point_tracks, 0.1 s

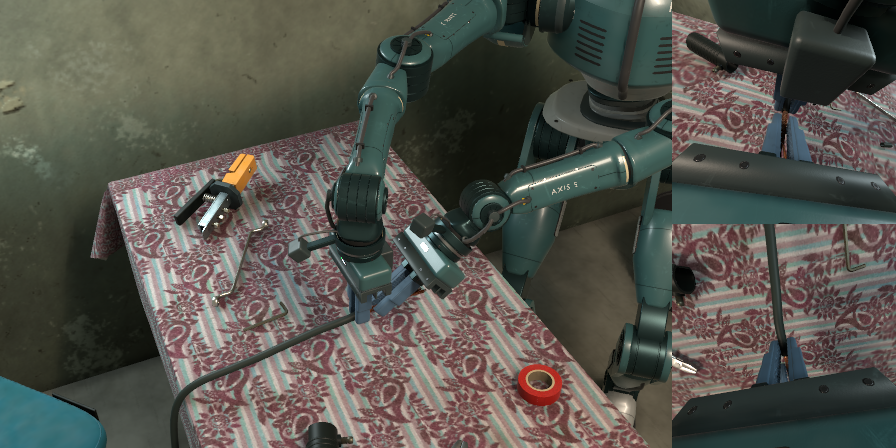R 34 126 1244, 1 77 64, -39 -58 71, 11. L 66 116 1254, -70 69 19, -38 -59 71, 9. Camera 967, -3 -78 -62
0: (358.7, 247.8, 1.168)
1: (362.8, 316.5, 1.233)
2: (354.0, 302.6, 1.255)
10: (439.2, 246.6, 1.231)
11: (375.9, 295.7, 1.264)
12: (384.2, 308.7, 1.243)

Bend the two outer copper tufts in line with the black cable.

0: (360.4, 247.0, 1.167)
1: (363.4, 313.3, 1.236)
2: (357.6, 304.4, 1.250)
10: (439.6, 246.3, 1.231)
11: (376.2, 295.2, 1.264)
12: (384.6, 308.4, 1.243)
